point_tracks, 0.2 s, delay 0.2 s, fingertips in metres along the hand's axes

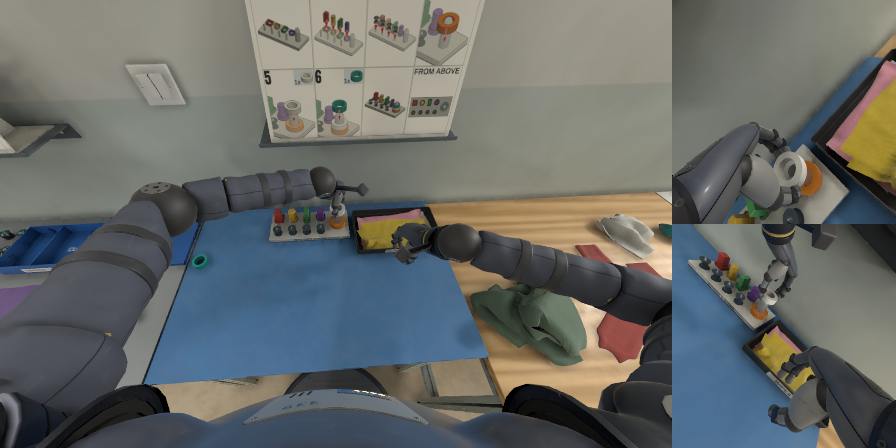R 188 80 635, 0 62 79, -28 -76 59, 39, tips 15 20 125, 24 74 126, 6 74 126, -10 40 66, -21 39 59. L 5 -57 754, 3 62 78, -20 77 -61, 44, tips 15 -14 125, 24 -73 126, 6 -73 125, -10 -43 56, -22 -41 51. Base. Head 0 52. Camera 658, 0 -62 -79
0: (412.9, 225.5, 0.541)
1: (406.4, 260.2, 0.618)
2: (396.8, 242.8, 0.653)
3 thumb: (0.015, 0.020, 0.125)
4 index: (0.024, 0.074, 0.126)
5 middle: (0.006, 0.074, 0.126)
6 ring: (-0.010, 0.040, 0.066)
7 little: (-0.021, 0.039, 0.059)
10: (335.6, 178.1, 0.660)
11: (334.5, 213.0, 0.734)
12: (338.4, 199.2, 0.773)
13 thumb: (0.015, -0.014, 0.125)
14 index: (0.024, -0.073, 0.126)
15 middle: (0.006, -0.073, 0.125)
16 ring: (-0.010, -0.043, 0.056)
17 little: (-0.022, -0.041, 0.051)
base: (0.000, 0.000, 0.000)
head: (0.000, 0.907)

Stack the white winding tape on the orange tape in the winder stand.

0: (412.9, 225.5, 0.541)
1: (406.3, 260.2, 0.618)
2: (396.8, 242.8, 0.653)
7 little: (-0.022, 0.039, 0.059)
10: (335.4, 180.7, 0.668)
11: (334.8, 213.2, 0.747)
12: (337.8, 202.5, 0.777)
13 thumb: (0.016, -0.030, 0.123)
14 index: (0.023, -0.066, 0.124)
15 middle: (0.006, -0.064, 0.123)
16 ring: (-0.010, -0.042, 0.056)
17 little: (-0.021, -0.041, 0.052)
head: (0.001, 0.907)
